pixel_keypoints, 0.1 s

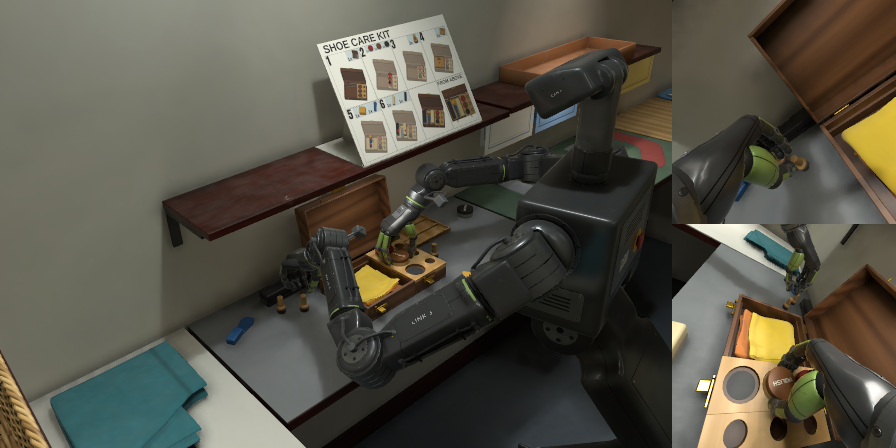R 165 85 1596, 9 92 39, -96 19 -22, 43, tips 15 16 124, 24 74 125, 5 73 126, -10 43 56, -22 42 51. L -72 149 1471, -2 82 57, 65 45 -62, 11, tips 15 -34 124, 21 -60 125, 4 -60 125, -12 -60 121, -28 -62 109. Base. Camera 913, -6 -87 -48

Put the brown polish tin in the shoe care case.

R559484500572543500550550500t499499500i500502500m500501501r500500500l500500500 L469531500t500500500i500501500m500500500l500500500
